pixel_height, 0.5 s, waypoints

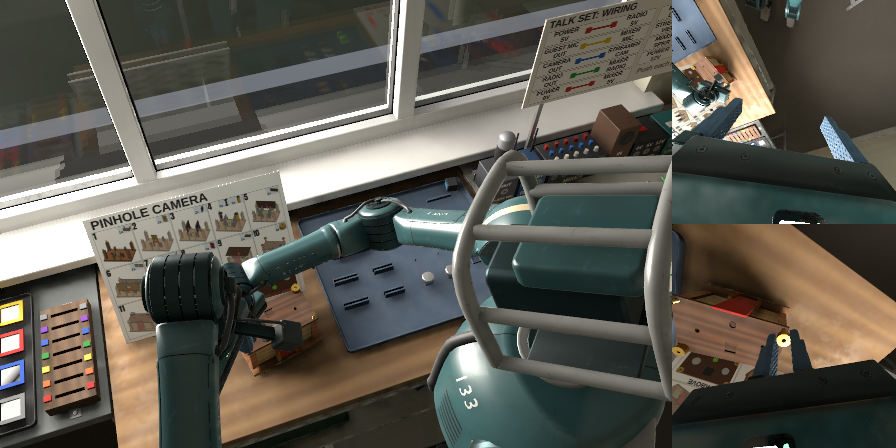R -199 1104 601, 0 100 0, -49 0 -87, 18. L -140 659 299, 0 100 0, -28 0 -96, 110. Base. Camera 1226, -1 77 63, 100 2 0

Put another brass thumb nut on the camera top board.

R247342118500500501482 L223389566 B500500500
